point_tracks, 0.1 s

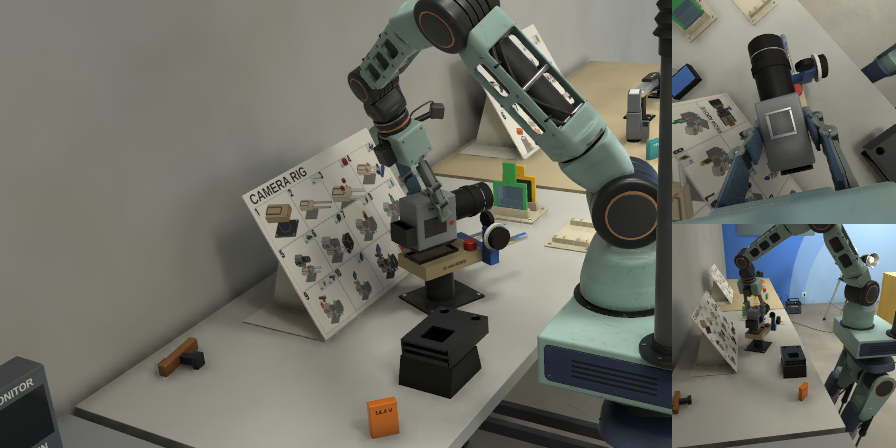R 175 -35 1842, 40 76 52, 52 28 -81, 57. Base. Camera 870, -10 -92 -38
0: (406.2, 152.6, 1.780)
1: (417.4, 198.7, 1.873)
2: (442.3, 209.6, 1.811)
base: (0.000, 0.000, 0.000)

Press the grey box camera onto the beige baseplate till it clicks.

0: (406.2, 153.7, 1.779)
1: (419.7, 200.3, 1.868)
2: (440.9, 209.7, 1.814)
